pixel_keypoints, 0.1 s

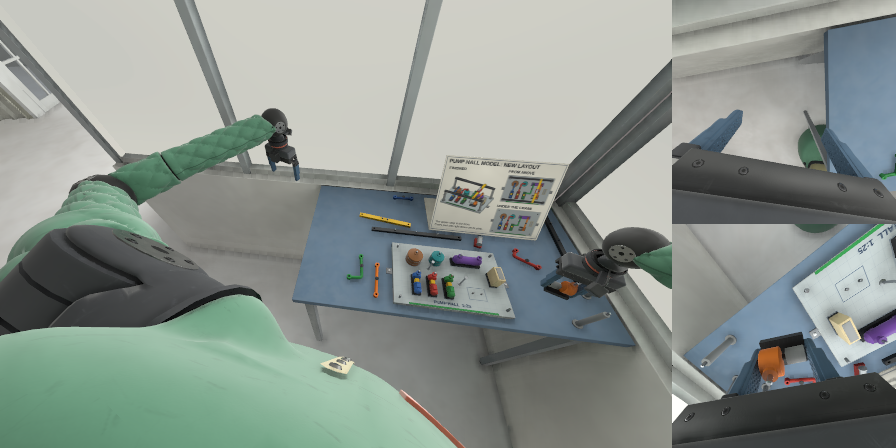R 633 181 636, 1 63 78, -87 -38 31, 55. L -207 -210 916, 0 63 78, 86 39 -32, 110. Base. Camera 755, 0 -62 -78

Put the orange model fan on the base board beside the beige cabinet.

R728559525708595529683584513 L443383501
